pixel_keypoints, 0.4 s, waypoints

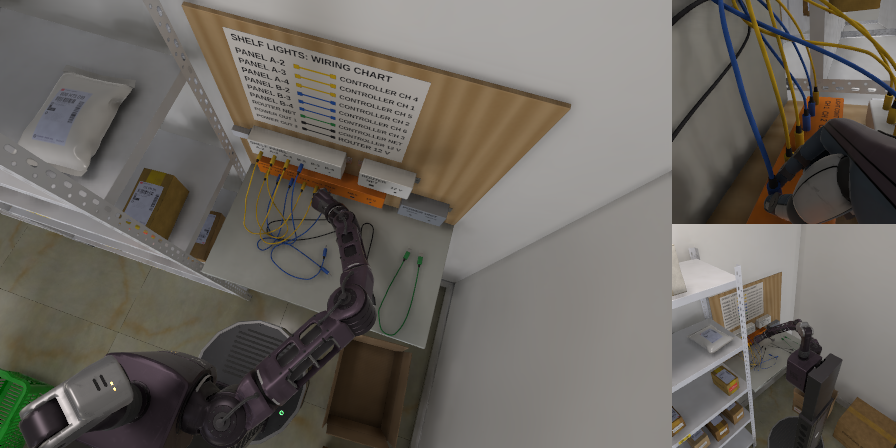R -28 -83 1117, 22 -40 89, -95 -31 9, 1, tips 11 30 104, 14 49 106, 5 38 53, -8 36 48, -18 35 43. Base. Camera 1977, 1 -33 -94

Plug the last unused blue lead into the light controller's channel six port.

R481477502492457503489456502t502523490i504478490m500500500r500500500l500500500 B500500500
